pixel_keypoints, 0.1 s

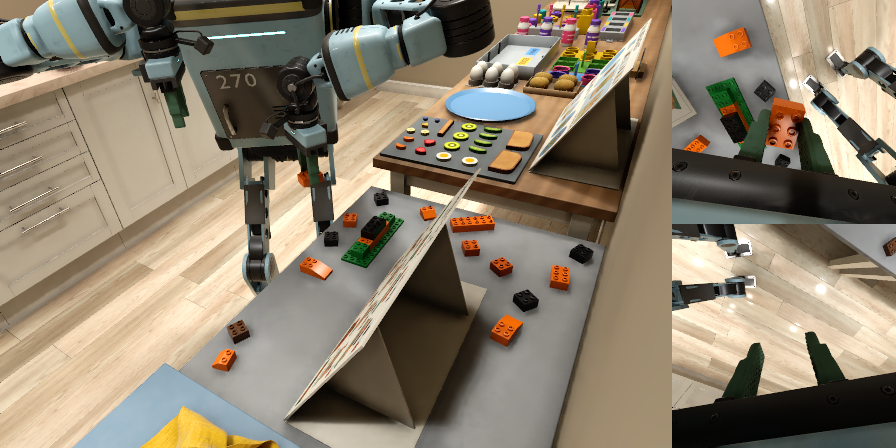R -312 -217 914, 8 81 58, 14 57 -81, 48. L -57 -106 983, 7 80 59, -46 -50 73, 31. Base. Camera 652, -8 -81 -58

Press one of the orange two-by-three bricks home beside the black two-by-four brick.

R327247500 L483370496485443484491449508 B500500500
